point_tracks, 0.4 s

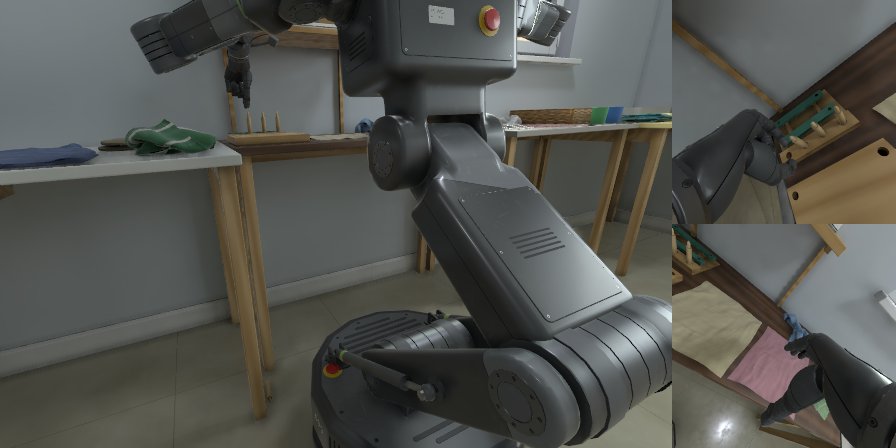R 241 -490 1010, 3 95 32, -42 -28 86, 96, tips 15 -12 123, 21 106 124, 4 106 125, -13 107 122, -28 104 102. L -294 -393 1037, 4 95 31, 41 27 -87, 12, tips 15 -27 123, 16 -66 125, 6 -43 74, -10 -40 66, -21 -39 59. Base. Camera 848, -3 -95 -32
0: (412.3, 26.4, 0.972)
1: (422.6, 66.7, 0.959)
2: (399.7, 71.9, 1.060)
3: (0.015, -0.012, 0.123)
4: (0.021, 0.106, 0.124)
5: (0.004, 0.106, 0.125)
6: (-0.013, 0.107, 0.122)
7: (-0.028, 0.104, 0.102)
10: (240.6, 62.3, 0.999)
11: (246.2, 102.5, 1.023)
12: (244.6, 103.1, 1.051)
13: (0.015, -0.027, 0.123)
14: (0.016, -0.066, 0.125)
15: (0.006, -0.043, 0.074)
16: (-0.010, -0.040, 0.066)
17: (-0.021, -0.039, 0.059)
base: (0.000, 0.000, 0.000)

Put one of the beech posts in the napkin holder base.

0: (412.4, 26.4, 0.972)
1: (422.7, 66.7, 0.960)
2: (399.8, 72.0, 1.060)
10: (241.8, 68.1, 1.032)
11: (247.2, 107.0, 1.054)
12: (245.3, 107.4, 1.087)
13: (0.015, -0.023, 0.125)
14: (0.015, -0.070, 0.126)
15: (0.006, -0.043, 0.075)
16: (-0.010, -0.041, 0.066)
17: (-0.021, -0.039, 0.060)
